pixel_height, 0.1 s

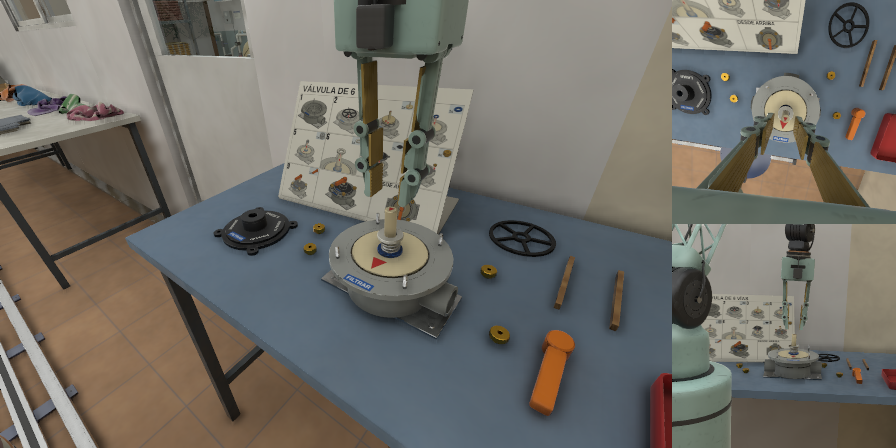R 64 201 412, -2 100 1, 80 2 -60, 40. Base. Camera 406, -3 54 84, 100 6 0

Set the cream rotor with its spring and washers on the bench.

R391183200499500498500 B500500500
